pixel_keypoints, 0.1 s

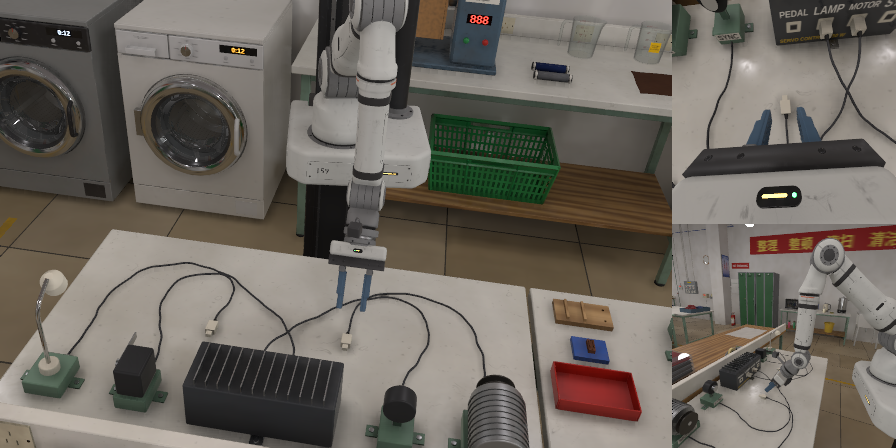R 31 160 1399, -13 99 -6, -99 -13 9, 36. Camera 998, 6 -82 -56

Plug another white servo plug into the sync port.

R521537501
